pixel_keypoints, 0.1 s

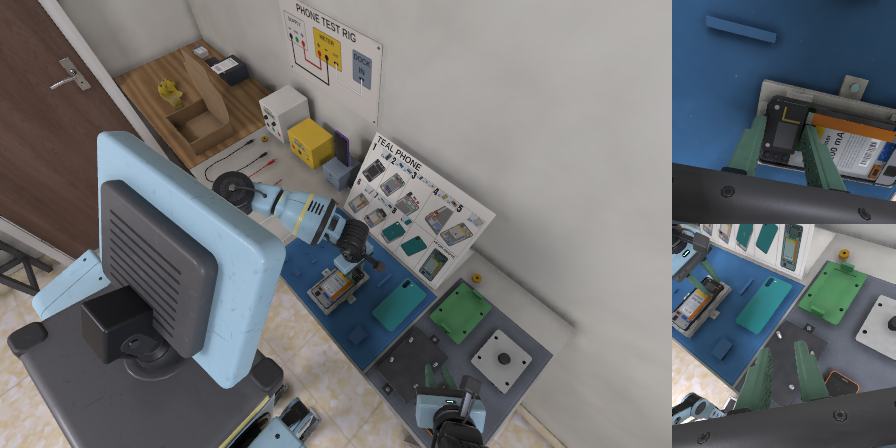R 210 310 663, 10 -22 97, 99 4 -9, 22. L 57 145 981, 6 54 84, -75 58 -31, 36. Base. Camera 945, -5 -53 -85

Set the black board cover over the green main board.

R614790500 L517542500510578499525558502 B500500500
